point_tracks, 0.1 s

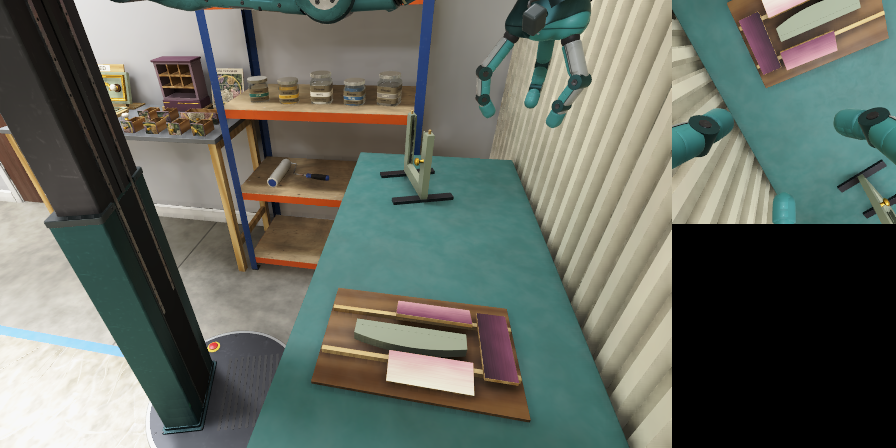R 273 -169 534, 3 82 56, -43 -50 75, 80, tips 0 -49 153, 42 24 152, -42 24 153. Base. Camera 637, -4 -82 -57
0: (548.1, 10.5, 0.466)
1: (554.2, 115.6, 0.496)
2: (497.4, 97.5, 0.571)
3: (0.000, -0.049, 0.153)
4: (0.042, 0.024, 0.152)
5: (-0.042, 0.024, 0.153)
base: (0.000, 0.000, 0.000)

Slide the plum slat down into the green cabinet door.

0: (546.8, 9.4, 0.464)
1: (553.3, 114.9, 0.494)
2: (496.3, 96.8, 0.570)
3: (0.000, -0.048, 0.153)
4: (0.042, 0.025, 0.153)
base: (0.042, -0.002, -0.078)
